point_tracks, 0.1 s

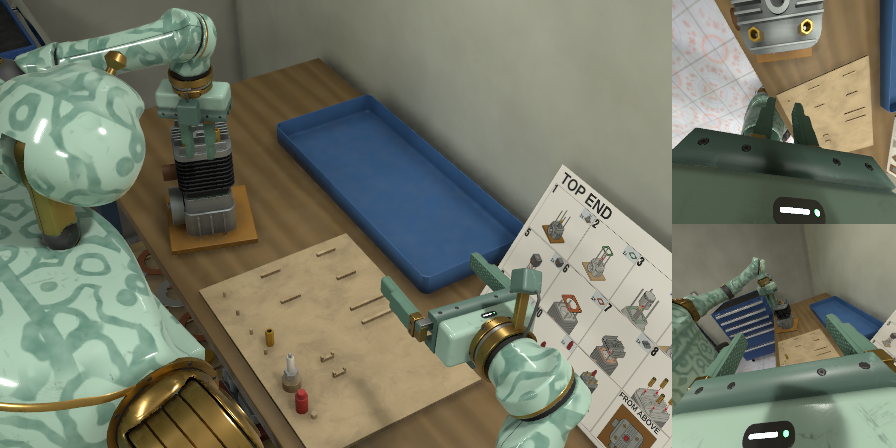R 115 61 1052, -44 -52 74, 90 -21 38, 110. L -224 -122 1497, 1 77 64, 99 7 -10, 24. Base. Camera 1109, -1 -77 -64
0: (492.2, 338.7, 0.963)
1: (384.9, 289.0, 1.027)
2: (480.7, 262.8, 1.077)
10: (191.5, 86.4, 1.420)
11: (212.7, 149.9, 1.494)
12: (186.6, 148.2, 1.499)
base: (0.000, 0.000, 0.000)

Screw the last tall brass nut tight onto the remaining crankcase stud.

0: (492.3, 338.7, 0.963)
1: (385.0, 289.1, 1.027)
2: (480.9, 262.8, 1.077)
10: (205.1, 114.1, 1.397)
11: (227.4, 175.5, 1.476)
12: (197.7, 177.7, 1.472)
